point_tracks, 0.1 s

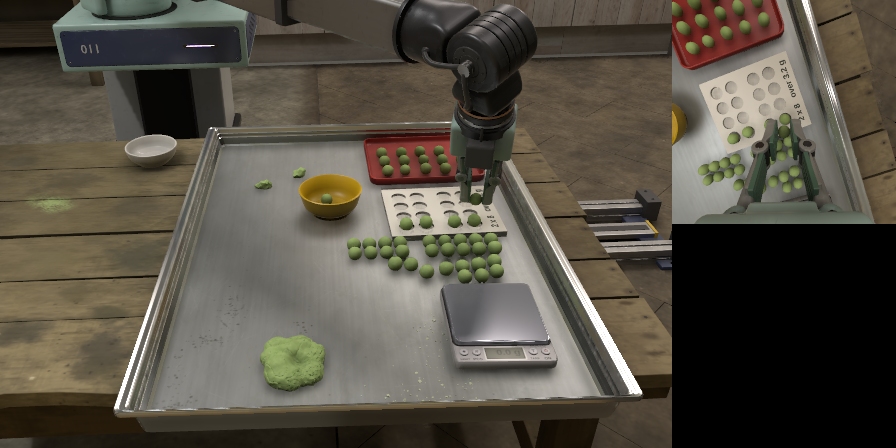R 186 -45 866, 10 61 79, 97 12 -22, 16. Camera 494, -2 -85 -53
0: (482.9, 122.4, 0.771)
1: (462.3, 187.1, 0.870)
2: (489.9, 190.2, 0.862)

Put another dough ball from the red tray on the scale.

0: (497.4, 149.2, 0.710)
1: (469.4, 216.2, 0.807)
2: (497.4, 217.6, 0.804)
